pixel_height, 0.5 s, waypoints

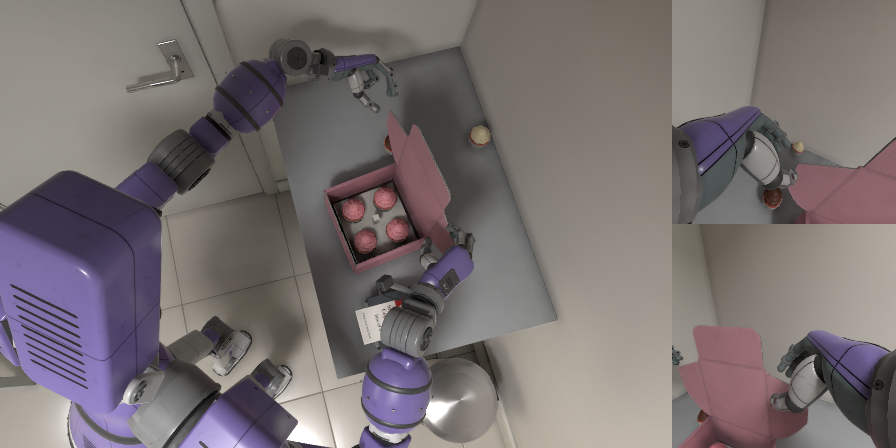R 199 973 225, 0 73 69, 87 -33 35, 34, tips 15 22 124, 24 71 126, 6 71 125, -10 40 66. L 98 1004 537, 57 64 -51, -67 0 -74, 34, tips 15 -22 124, 24 -71 125, 6 -71 125, -10 -40 66. Base. Camera 1250, 0 97 25, 100 0 0

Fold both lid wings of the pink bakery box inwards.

R460264246513548541500t500500500m500500499r500500500 L382098246500500500499t500500500i500500500m500500500r500500500 B500500500
